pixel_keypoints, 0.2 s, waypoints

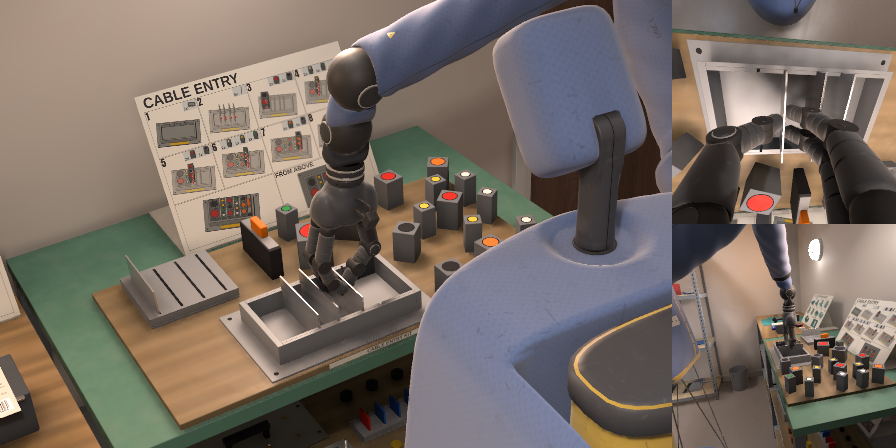R 10 85 1781, -2 87 49, -88 22 -43, 0, tips 0 -12 176, 15 10 178, -15 10 178. Camera 1972, -7 -85 -53

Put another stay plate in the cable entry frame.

R506480499513574501498580499t500496500i500504500m500504500
